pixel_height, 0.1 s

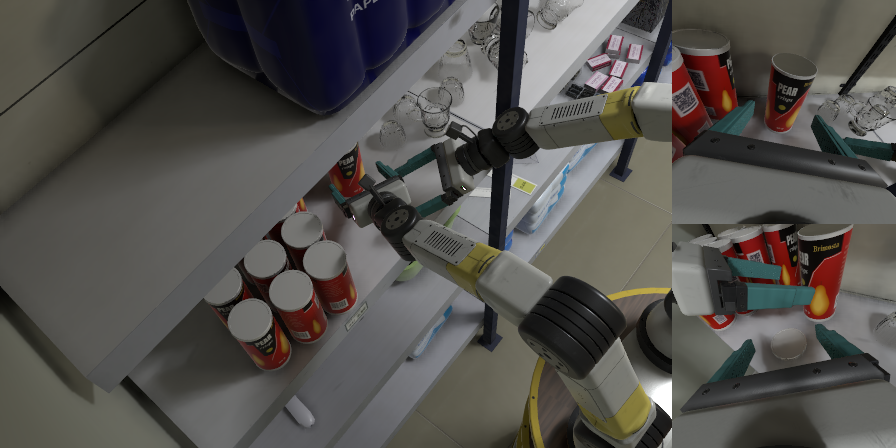R -43 1131 777, -85 52 -7, -8 0 100, 104. L -138 1089 794, -39 45 80, 90 0 43, 98. Camera 1199, -14 84 53, 99 17 0

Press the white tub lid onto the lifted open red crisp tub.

R403194065 L356178108
